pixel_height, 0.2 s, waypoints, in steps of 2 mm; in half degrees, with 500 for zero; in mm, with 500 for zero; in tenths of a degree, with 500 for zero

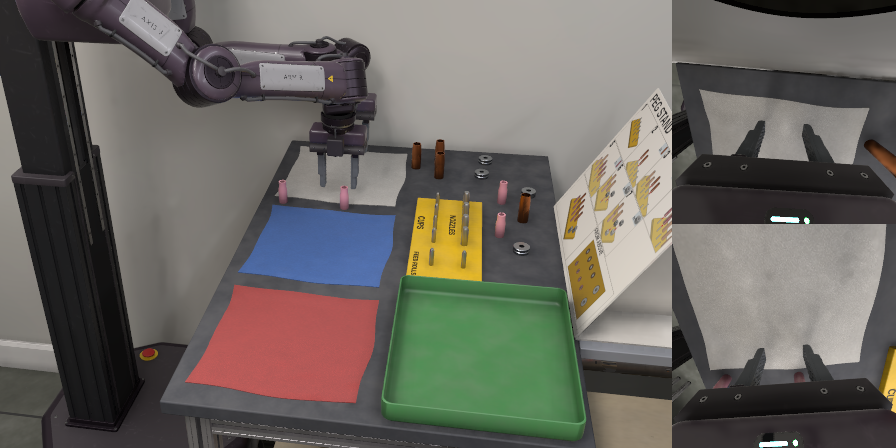R 1 744 1433, 0 100 0, 99 0 -16, 53. L 28 744 1606, 0 100 0, 99 0 -16, 53. Base. Camera 1604, 0 51 86, 100 1 0

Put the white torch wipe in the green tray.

R338183427 L350147427 B500500500
